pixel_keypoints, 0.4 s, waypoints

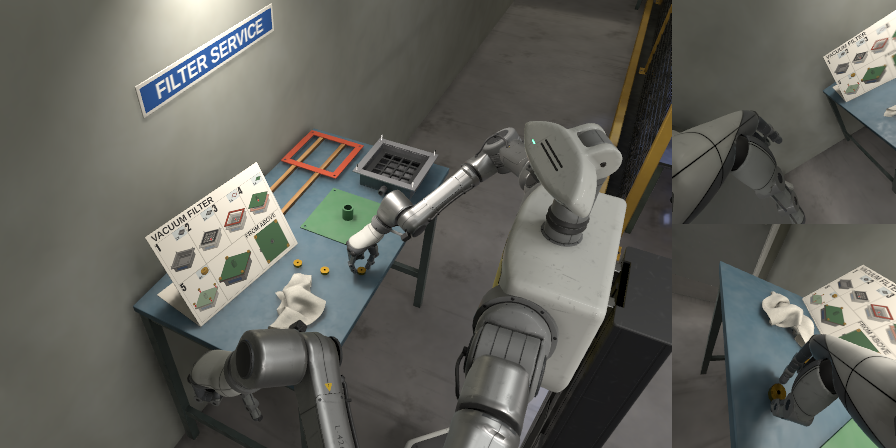R 78 134 1661, 0 74 68, -94 22 -25, 15, tips 15 29 134, 17 71 136, 7 48 69, -11 46 61. L -180 290 905, 0 74 67, 91 28 -32, 69, tips 9 7 133, 16 -108 135, 6 -47 80, -11 -44 72. Base. Camera 1250, 0 -74 -68

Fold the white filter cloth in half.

R524509479528549481515554480t499494500i499506500m500499506r500498507 L397661614425729609386708600t500498501i500506500m500500500r500500500 B500500500
